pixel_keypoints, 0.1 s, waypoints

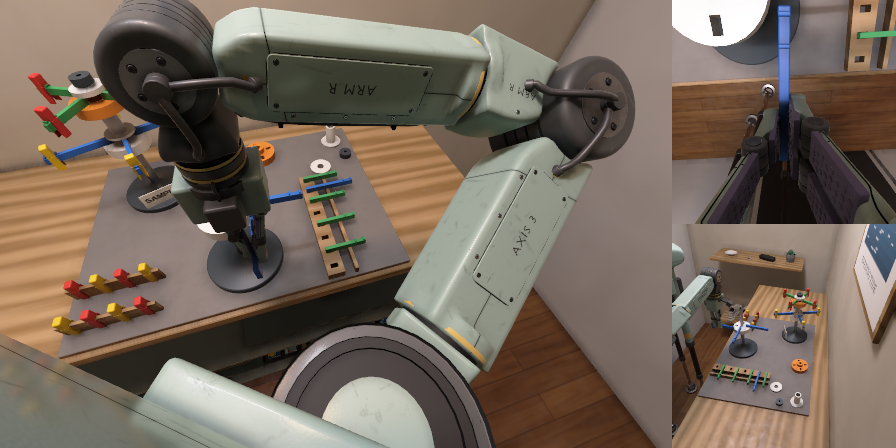R -118 30 392, 0 59 81, 97 -18 13, 7. Base. Camera 539, 0 -59 -81

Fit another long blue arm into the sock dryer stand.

R322421379363530403377516418 B500500500
